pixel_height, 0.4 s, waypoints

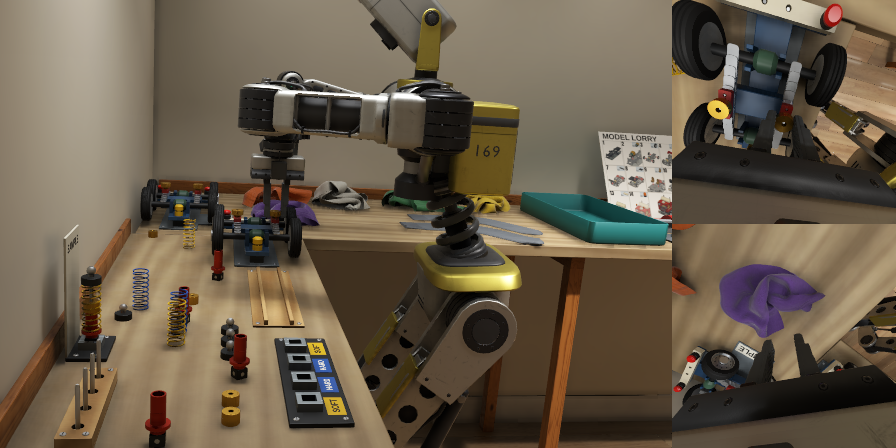R -115 233 1787, 0 100 0, 85 0 -53, 29. L -111 293 1474, 0 100 0, 99 0 17, 23. Base. Camera 384, 1 21 98, 100 -7 0

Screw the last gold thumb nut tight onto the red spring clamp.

R284165151 L274210093500395500515 B500500500
